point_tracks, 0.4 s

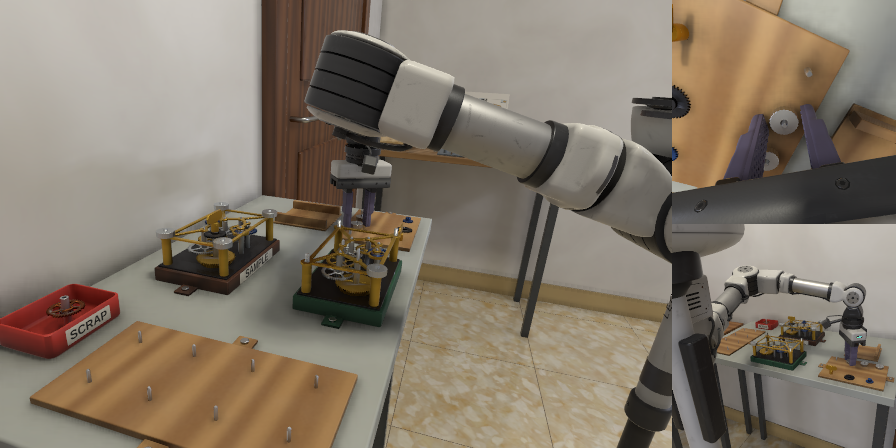R 43 -7 860, -6 94 33, -95 5 -32, 32. Base. Camera 294, 6 -94 -33
0: (360.8, 161.2, 0.820)
1: (367.6, 218.9, 0.868)
2: (344.1, 220.1, 0.851)
base: (0.000, 0.000, 0.000)

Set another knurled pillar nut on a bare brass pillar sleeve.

0: (360.8, 161.3, 0.820)
1: (364.9, 219.1, 0.866)
2: (346.9, 220.0, 0.853)
